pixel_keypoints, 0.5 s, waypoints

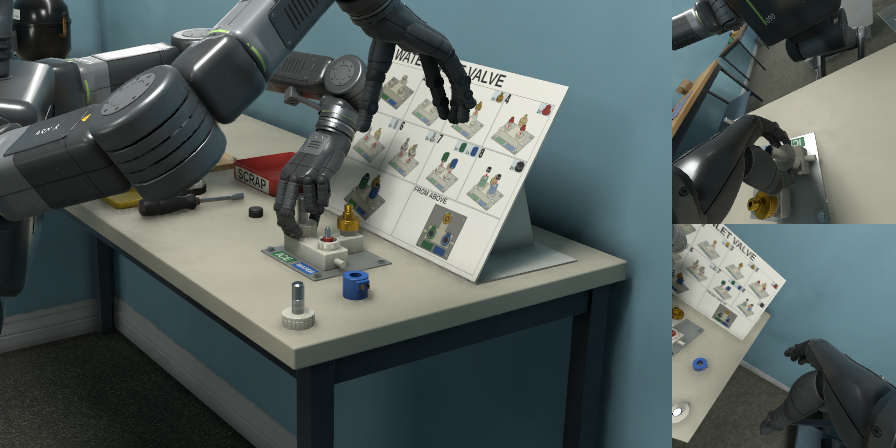R 81 -124 1286, -1 95 31, 85 -16 50, 96, tips 15 -12 123, 21 106 124, 4 106 125, -13 107 122, -28 104 102. L -48 -1 1663, 0 95 31, 59 -25 77, 33, tips 16 -23 124, 25 -72 125, 6 -72 125, -11 -42 56, -22 -42 51. Camera 564, 1 -95 -31

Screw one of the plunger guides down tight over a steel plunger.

R572181500 L468381499481498486455497513t499486497i498510498m500510497r500499499l501501500
